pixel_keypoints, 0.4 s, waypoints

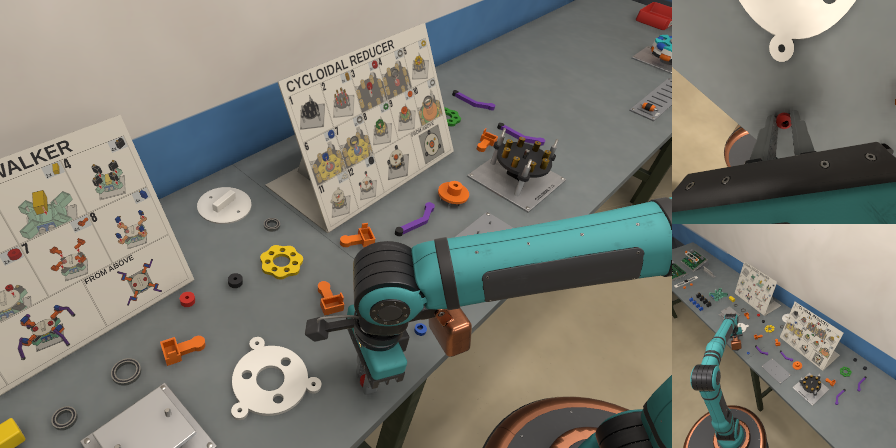R 47 235 816, -7 72 69, -32 -67 67, 19. Base. Camera 741, 7 -72 -69

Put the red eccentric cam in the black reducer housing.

R550610446541695460535678444 B500500500
